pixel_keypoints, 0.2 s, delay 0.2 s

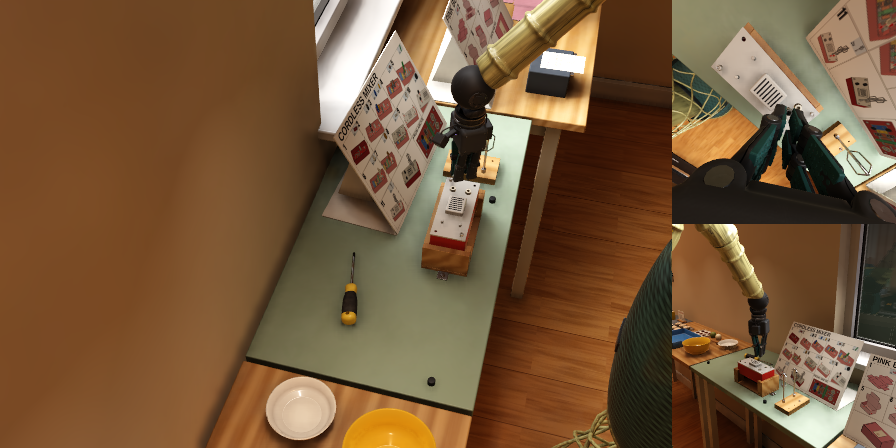R 280 -117 1722, 4 66 75, -23 -72 65, 8. Base. Camera 1393, -4 -67 -74

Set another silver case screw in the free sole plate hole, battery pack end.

R616413475613477477612468474 B500500500
